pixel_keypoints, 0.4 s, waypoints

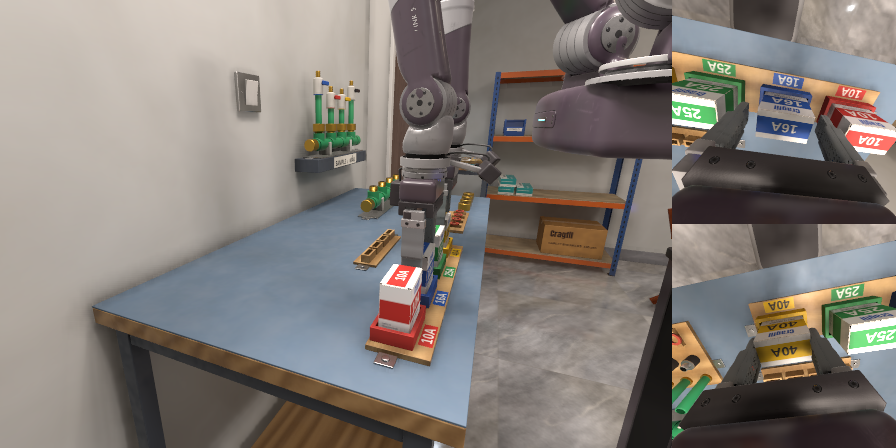R 219 -8 732, 0 96 27, -40 25 -88, 65. L 129 48 541, 1 96 28, -41 26 -88, 94. Base. Camera 1121, 0 -96 -28

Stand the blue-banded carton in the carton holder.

R606408501606485517598504482 L585431500572564500587528500 B500500500
